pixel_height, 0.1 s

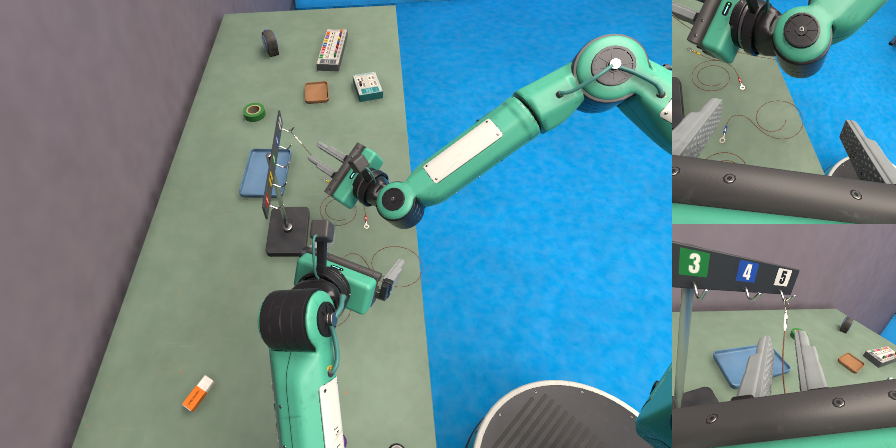R -76 617 636, -71 4 70, 60 -49 63, 20. L 1 592 380, 38 53 76, 89 -1 -45, 110. Camera 816, -6 80 60, 100 7 0

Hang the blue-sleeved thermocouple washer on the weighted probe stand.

R319157194491494495500 L361253224500500500500
